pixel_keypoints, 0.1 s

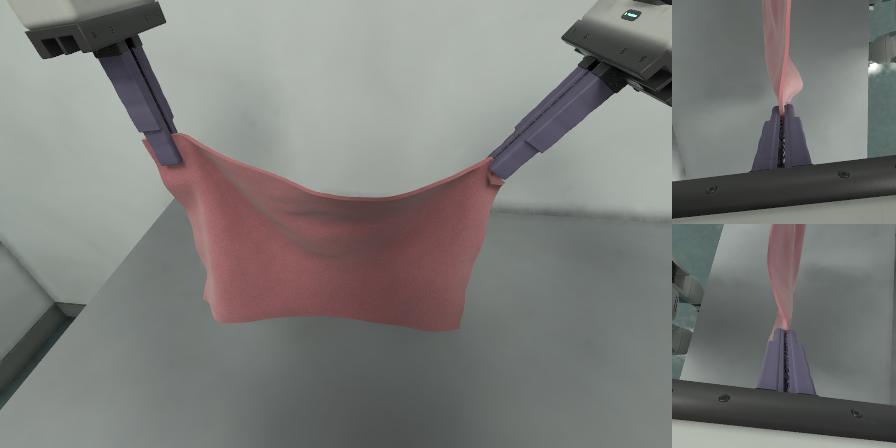R 187 -69 369, -53 63 57, 6 -64 76, 3. L -194 -85 386, 14 76 63, -6 64 -76, 3. Base. Head 0 40. Camera 740, 0 -76 -65

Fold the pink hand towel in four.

R761272522659416523654404513 L276227526328398528335386518 B500500500
